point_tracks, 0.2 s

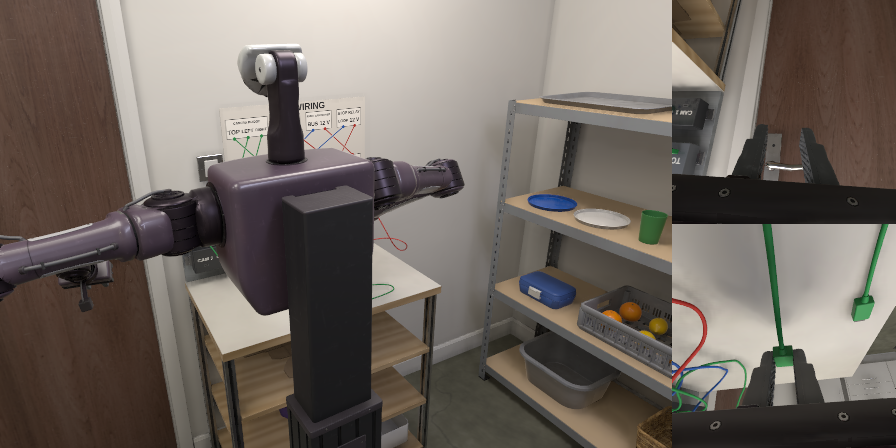R -61 187 1527, -60 80 6, 35 34 -87, 17. L -622 154 1238, -20 34 92, -96 13 -26, 31. Base. Camera 792, -2 -93 -36
0: (338.6, 251.7, 1.520)
1: (314.2, 278.8, 1.543)
2: (317.8, 283.9, 1.511)
10: (82.7, 270.9, 1.128)
11: (85.0, 284.0, 1.231)
12: (106.2, 280.9, 1.245)
base: (0.000, 0.000, 0.000)

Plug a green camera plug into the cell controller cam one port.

0: (326.7, 253.7, 1.495)
1: (302.8, 280.6, 1.524)
2: (303.7, 283.6, 1.506)
10: (82.7, 270.9, 1.128)
11: (85.1, 283.9, 1.232)
12: (106.3, 280.9, 1.245)
